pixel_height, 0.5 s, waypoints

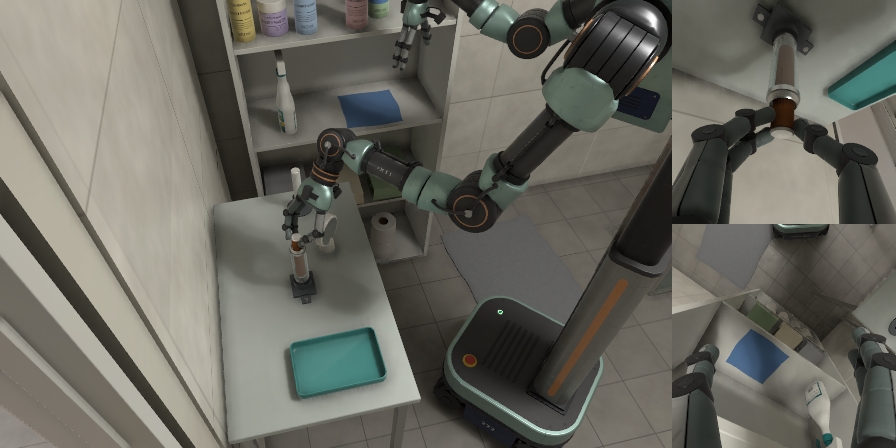R 187 737 1292, 0 100 0, -60 0 -80, 126, tips 0 -75 146, 12 74 147, -12 74 147. L -120 881 751, -42 82 -39, 68 0 -73, 16, tips 0 16 145, 12 -16 146, -12 -16 146. Base. Camera 1069, -3 74 67, 100 4 0

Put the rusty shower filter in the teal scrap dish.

R413051332500500500500 L293202306492510497485t500487495i500511496m500511497 B500500500
